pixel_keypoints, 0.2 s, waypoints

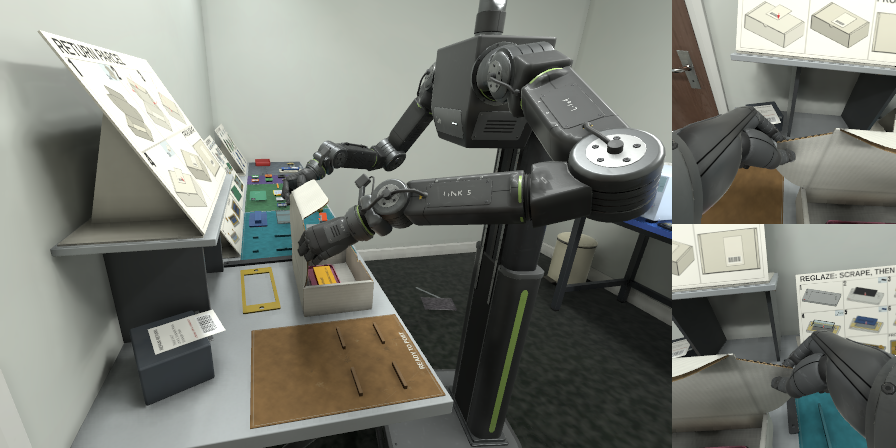R -127 -62 983, -11 91 -41, -99 -7 11, 0, tips 13 32 105, 14 44 106, 5 36 62, -8 34 55, -18 32 50. L -54 49 690, -40 44 80, 84 -17 51, 0, tips 13 -36 105, 14 -48 106, 5 -36 62, -8 -34 55, -18 -33 50. Base. Camera 1326, 2 -94 -35

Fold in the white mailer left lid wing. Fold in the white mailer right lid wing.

R461412500t501511496i502487494m500500497r500500498l500500499 L495495499t501488495i502512495m500500497r500500498l501500498 B500500500
